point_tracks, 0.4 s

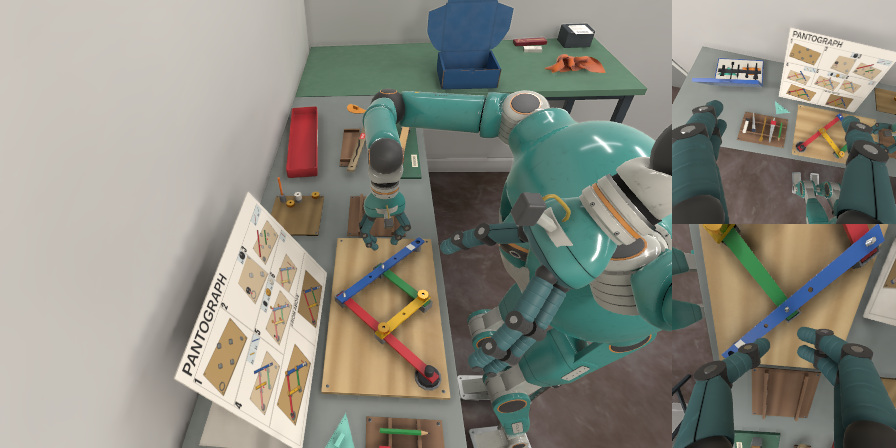R 114 39 990, 6 74 67, -100 10 -2, 30, tips 0 -24 145, 12 23 146, -12 23 147. L 144 79 453, -63 56 53, -6 -72 69, 126, tips 0 75 145, 12 -74 147, -12 -74 147. Base. Camera 809, -6 -73 -68
0: (383.7, 199.9, 0.911)
1: (393.4, 238.4, 0.991)
2: (372.5, 240.5, 0.990)
3: (0.000, -0.024, 0.145)
4: (0.012, 0.023, 0.146)
5: (-0.012, 0.023, 0.147)
10: (571.0, 235.0, 0.389)
11: (451.1, 244.7, 0.504)
12: (488.6, 359.2, 0.403)
13: (0.000, 0.075, 0.145)
14: (0.012, -0.074, 0.147)
15: (-0.012, -0.074, 0.147)
base: (0.000, 0.000, 0.000)

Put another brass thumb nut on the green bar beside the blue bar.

0: (358.2, 178.5, 0.974)
1: (365.7, 212.1, 1.067)
2: (352.9, 222.4, 1.041)
3: (0.000, -0.024, 0.146)
5: (-0.012, 0.024, 0.147)
10: (570.6, 234.9, 0.389)
11: (450.9, 244.8, 0.504)
12: (488.5, 359.1, 0.403)
